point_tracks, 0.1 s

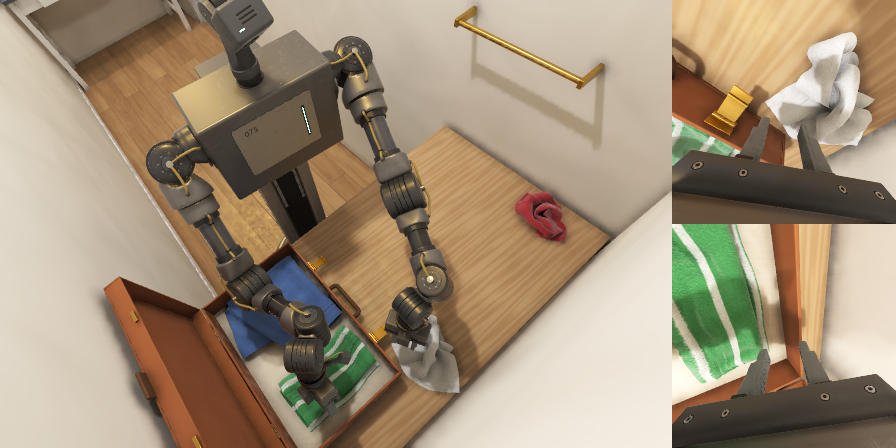R -24 456 914, 22 80 56, 61 33 -72, 40. L 192 331 1018, 6 64 77, 91 28 -30, 40. Base. Camera 1927, -14 -48 -87
0: (313.5, 377.4, 0.846)
1: (318.7, 395.9, 0.935)
2: (332.9, 412.5, 0.892)
10: (407.6, 322.4, 0.926)
11: (414.0, 344.9, 1.008)
12: (393.1, 336.8, 1.027)
base: (0.000, 0.000, 0.000)

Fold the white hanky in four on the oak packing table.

0: (313.3, 377.2, 0.847)
1: (318.6, 395.9, 0.935)
2: (332.8, 412.4, 0.892)
10: (407.5, 323.3, 0.933)
11: (413.8, 345.5, 1.015)
12: (393.2, 337.5, 1.034)
